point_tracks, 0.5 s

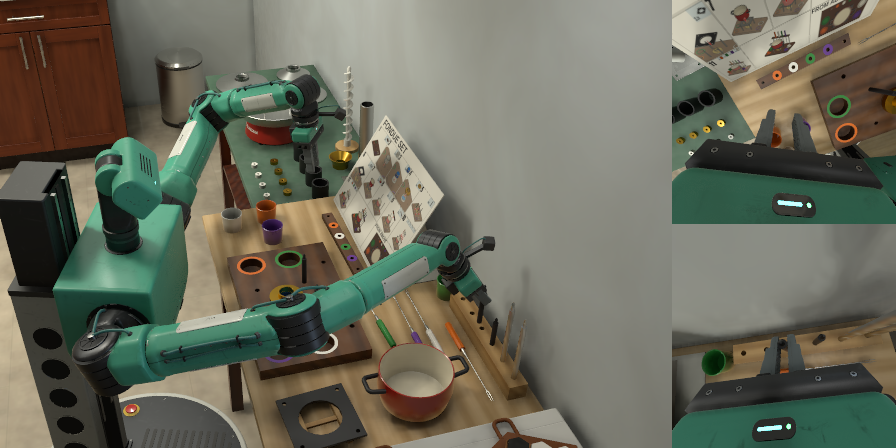R 334 165 1797, 57 55 61, 29 56 -78, 11. L -61 -157 2094, 11 83 54, -30 55 -78, 26. Base. Camera 1309, 2 -81 -58
0: (456.9, 268.7, 1.724)
1: (479.3, 291.5, 1.809)
2: (485.3, 300.1, 1.785)
10: (305.8, 122.5, 2.029)
11: (309.0, 167.8, 2.076)
12: (314.6, 159.2, 2.112)
base: (0.000, 0.000, 0.000)

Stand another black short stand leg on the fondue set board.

0: (408.6, 253.0, 1.726)
1: (432.9, 277.1, 1.811)
2: (436.7, 282.4, 1.795)
10: (305.6, 122.5, 2.028)
11: (308.8, 167.7, 2.076)
12: (314.4, 159.2, 2.112)
